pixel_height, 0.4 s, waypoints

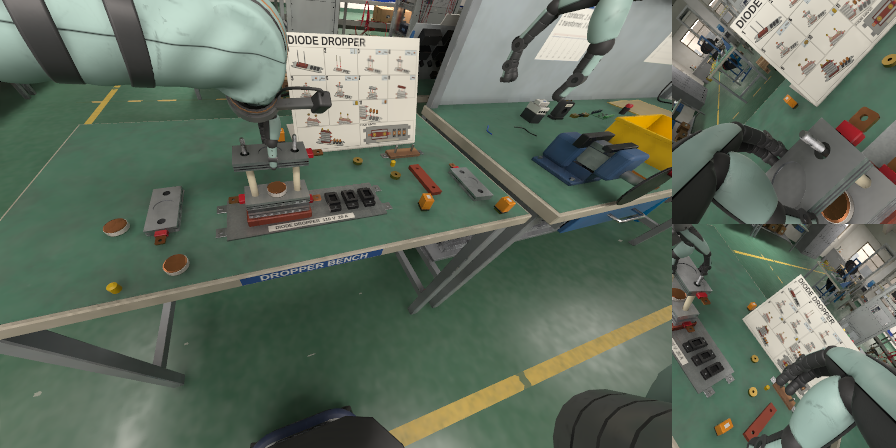R 260 75 321, 0 100 -1, -48 1 87, 53, tips 13 6 104, 20 72 105, 5 72 106. L -96 237 363, 1 100 1, 30 1 -95, 52, tips 11 -8 104, 20 -73 106, 5 -73 105. Base. Camera 396, 7 76 65, 100 -9 0

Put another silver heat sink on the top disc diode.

R535080321500500500499t500500500i500499500m500500500 L273170120500500500485t502469493i499516499m499516497 B500500500
